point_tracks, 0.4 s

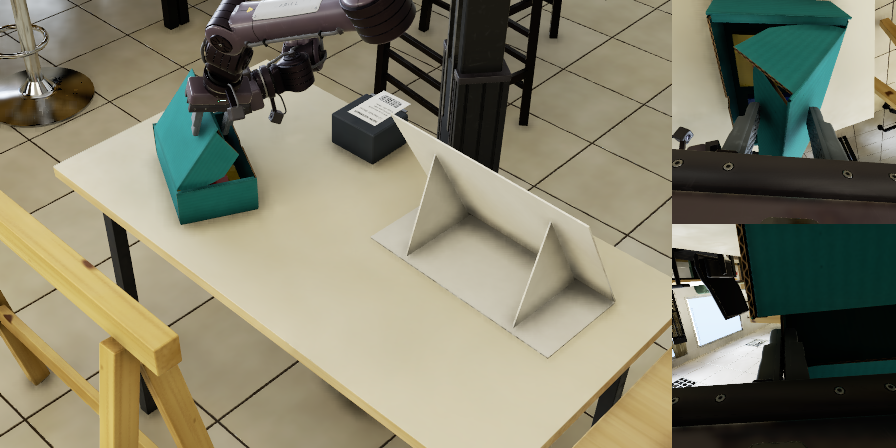R -277 -246 2034, -94 33 -12, 31 61 -73, 2. L -236 -181 1871, -25 56 79, -94 6 -34, 46. Base. Camera 1240, 0 -76 -65
0: (255.0, 84.4, 2.049)
1: (198.3, 100.0, 2.043)
2: (200.6, 105.6, 2.026)
10: (219.8, 84.2, 1.776)
11: (192.3, 127.3, 1.860)
12: (226.6, 126.2, 1.883)
base: (0.000, 0.000, 0.000)

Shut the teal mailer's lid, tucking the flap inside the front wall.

0: (255.0, 84.5, 2.049)
1: (197.6, 98.1, 2.046)
2: (201.1, 106.8, 2.021)
10: (220.1, 85.5, 1.777)
11: (192.8, 128.7, 1.861)
12: (226.6, 127.5, 1.883)
